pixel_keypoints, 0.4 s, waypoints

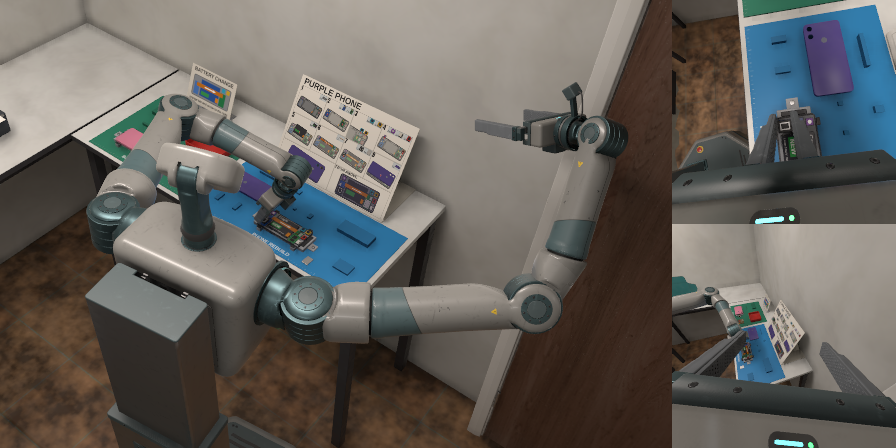R 363 -222 1580, -51 -24 82, 86 -22 47, 128. L -212 -25 2124, -41 42 81, 59 -55 59, 23. Base. Camera 1537, 5 -70 -71

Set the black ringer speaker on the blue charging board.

R708355500 L440459501430482499422492502 B500500500
